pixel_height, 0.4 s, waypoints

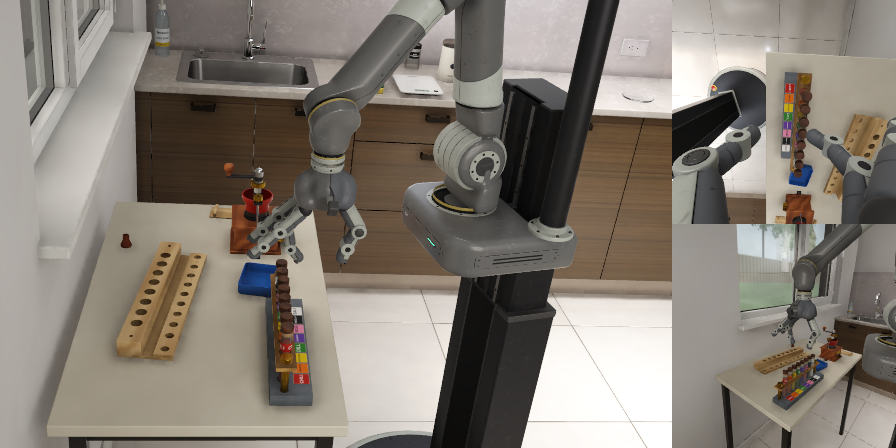R 37 757 1361, 0 100 0, -100 0 -10, 60, tips 0 -43 176, 30 125 157, 0 41 179, -30 125 157. Base. Camera 1059, 4 45 89, 100 -9 0

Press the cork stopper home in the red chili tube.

done
